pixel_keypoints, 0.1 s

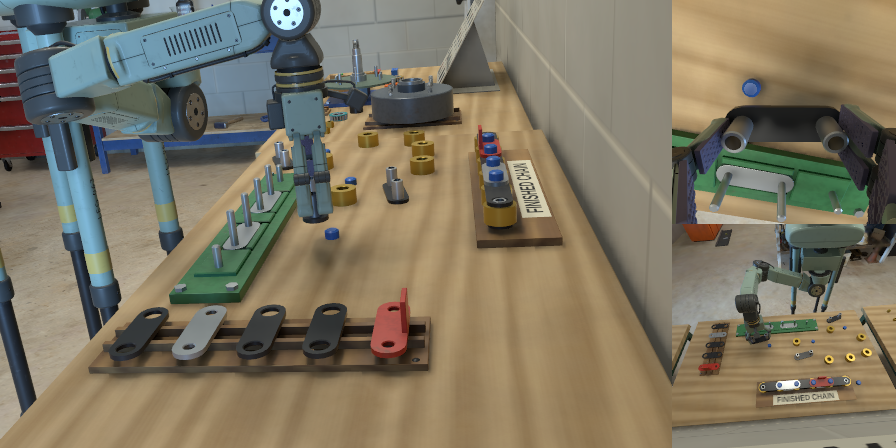R -31 -39 1022, 10 94 33, 8 32 -94, 94. Base. Camera 380, -9 -94 -33

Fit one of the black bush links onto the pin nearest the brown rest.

R428316479442433475437466484 B500500500
